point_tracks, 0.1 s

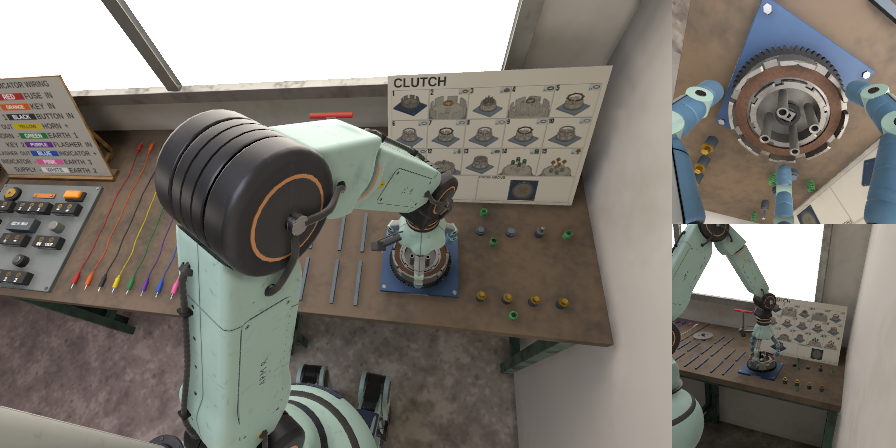R 179 61 776, 17 47 87, 16 -88 44, 120, tips 0 -67 147, 59 34 147, -59 34 146. Base. Camera 810, -18 -47 -87
0: (421.0, 225.4, 0.672)
1: (417.3, 282.7, 0.745)
2: (420.9, 222.6, 0.807)
3: (0.000, -0.067, 0.147)
4: (0.059, 0.034, 0.147)
5: (-0.059, 0.034, 0.146)
base: (0.000, 0.000, 0.000)

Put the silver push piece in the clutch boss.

0: (421.1, 224.4, 0.669)
1: (417.3, 282.0, 0.742)
2: (420.9, 221.8, 0.804)
3: (0.000, -0.068, 0.147)
